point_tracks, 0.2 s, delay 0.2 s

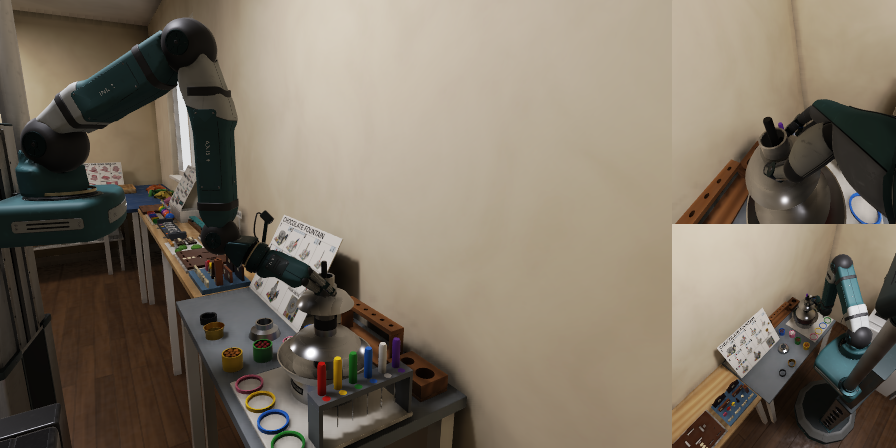R -27 134 850, 63 49 60, 60 18 -78, 29, tips 15 16 124, 15 75 125, 6 44 63. Base. Camera 564, 0 -98 -22
0: (281.8, 261.7, 0.778)
1: (315.7, 283.0, 0.869)
2: (329.0, 290.0, 0.831)
3: (0.015, 0.016, 0.124)
4: (0.015, 0.075, 0.125)
5: (0.006, 0.044, 0.063)
base: (0.000, 0.000, 0.000)

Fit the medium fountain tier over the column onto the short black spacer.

0: (282.3, 281.6, 0.787)
1: (317.8, 301.8, 0.872)
2: (326.9, 307.2, 0.846)
3: (0.016, 0.035, 0.121)
4: (0.017, 0.056, 0.121)
